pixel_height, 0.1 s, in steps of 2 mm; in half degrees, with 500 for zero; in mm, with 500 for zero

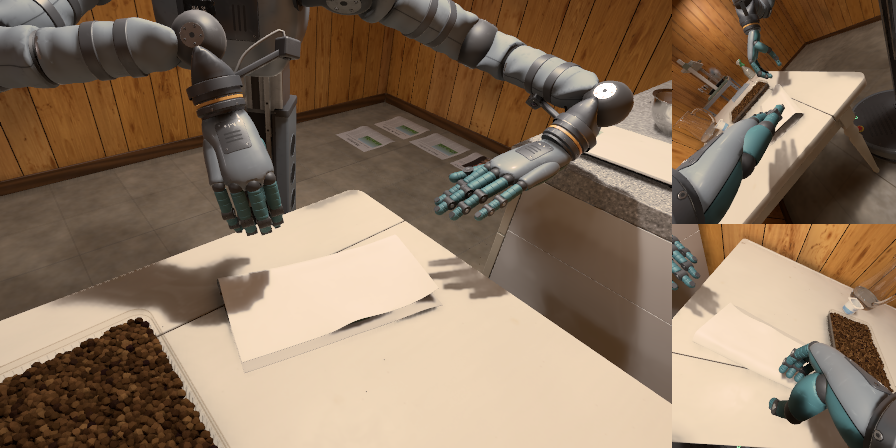R -79 329 474, 11 96 24, 38 18 -91, 40, tips 15 20 125, 21 74 125, 4 74 125, -12 75 122, -28 77 109. L 260 364 530, -15 98 -9, 93 17 32, 28, tips 55 -104 75, 26 -140 101, 4 -154 102, -17 -144 98, -40 -124 85. Camera 1192, 3 60 80, 100 -6 0

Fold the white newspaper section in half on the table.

R295210430496494492507t500497500i500503500m500503500r500503500l500503500 L487215414500500500499i500497496m500501501r500500500l500499499
